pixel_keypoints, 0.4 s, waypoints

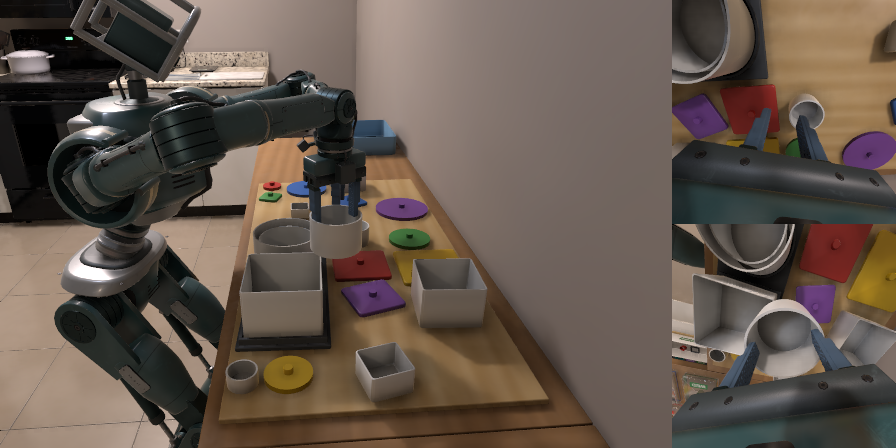R -1 -18 979, 1 91 42, 83 -24 50, 74. L 6 -64 1251, 0 91 41, 22 -40 89, 37. Base. Camera 625, 0 -91 -42

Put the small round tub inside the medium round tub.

R466379575447471571488455571 L518406548520466546516478548 B500500500
